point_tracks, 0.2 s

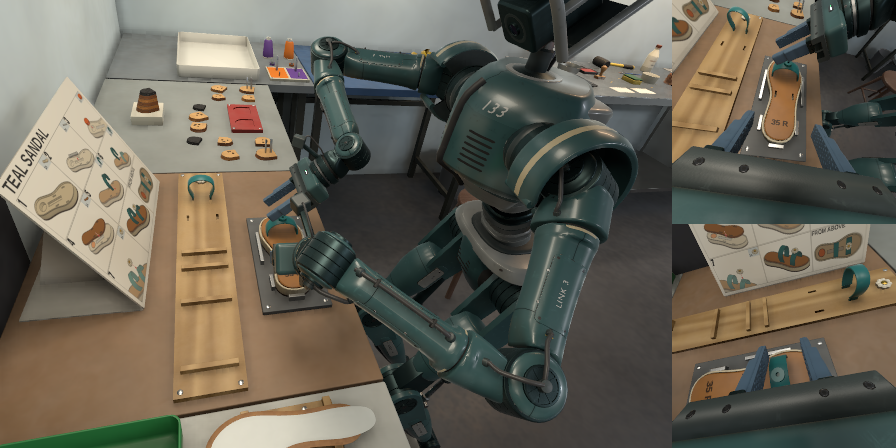R -137 -35 898, -82 54 16, -26 -62 74, 44. L -65 57 751, -25 5 97, 97 -2 25, 80. Base. Camera 1443, 14 -79 -60
0: (316.8, 175.0, 0.879)
1: (273.3, 215.7, 0.874)
2: (268.8, 197.9, 0.922)
10: (312.2, 256.8, 0.635)
11: (326.1, 253.5, 0.764)
12: (270.7, 255.9, 0.738)
base: (0.000, 0.000, 0.000)

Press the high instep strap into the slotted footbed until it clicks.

0: (299.1, 164.7, 0.896)
1: (256.4, 204.5, 0.892)
2: (252.8, 187.7, 0.939)
10: (311.9, 257.2, 0.636)
11: (325.8, 253.8, 0.764)
12: (270.5, 256.2, 0.739)
